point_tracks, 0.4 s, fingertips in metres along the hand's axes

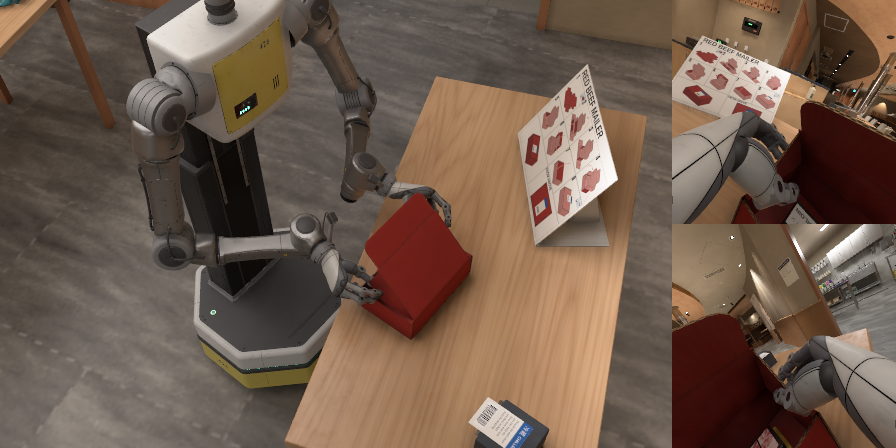R 98 157 1770, 93 36 10, -19 68 -71, 2, tips 18 46 133, 25 66 135, 6 62 134, -11 46 60. L 244 9 1856, 37 92 -11, -93 37 -7, 47, tips 14 -21 134, 25 -88 135, 7 -82 135, -11 -43 71. Base. Camera 1592, -5 -62 -78
0: (329.6, 270.5, 1.759)
1: (376.6, 284.9, 1.778)
2: (375.2, 291.6, 1.763)
3 thumb: (0.018, 0.046, 0.133)
4 index: (0.025, 0.066, 0.135)
5 middle: (0.006, 0.062, 0.134)
6 ring: (-0.011, 0.046, 0.060)
10: (413.6, 183.1, 1.870)
11: (419.6, 231.6, 1.854)
12: (444.2, 221.8, 1.859)
13 thumb: (0.014, -0.021, 0.134)
14 index: (0.025, -0.088, 0.135)
15 middle: (0.007, -0.082, 0.135)
16 ring: (-0.011, -0.043, 0.071)
base: (0.000, 0.000, 0.000)

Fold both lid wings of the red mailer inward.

0: (330.1, 270.8, 1.760)
1: (377.0, 285.2, 1.780)
2: (375.8, 291.3, 1.765)
3 thumb: (0.015, 0.059, 0.127)
4 index: (0.024, 0.059, 0.132)
5 middle: (0.006, 0.053, 0.131)
6 ring: (-0.011, 0.046, 0.061)
10: (411.8, 180.4, 1.877)
11: (415.3, 229.7, 1.861)
12: (444.7, 217.9, 1.866)
13 thumb: (0.012, -0.014, 0.134)
14 index: (0.025, -0.093, 0.135)
15 middle: (0.007, -0.089, 0.135)
